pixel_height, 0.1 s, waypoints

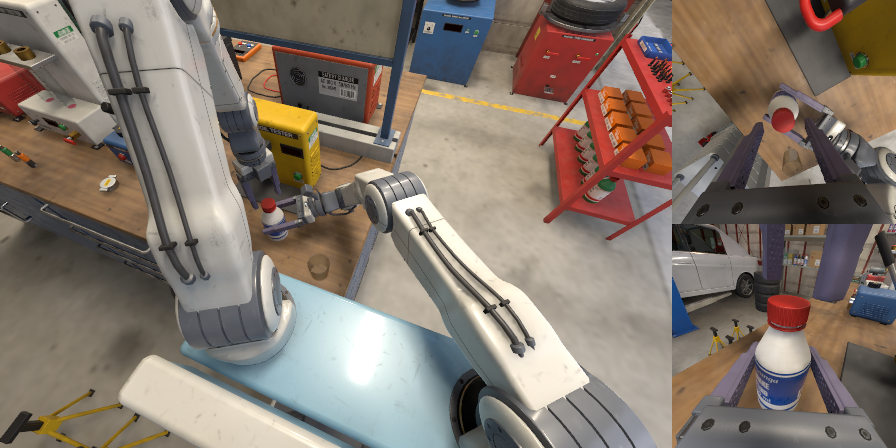R -200 633 437, -96 26 -14, -15 0 99, 68. L -182 533 440, 0 100 0, 73 0 68, 60. Camera 707, 0 83 55, 100 0 0

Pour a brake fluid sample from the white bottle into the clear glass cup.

R266219074500499500494 L267201153500499501500
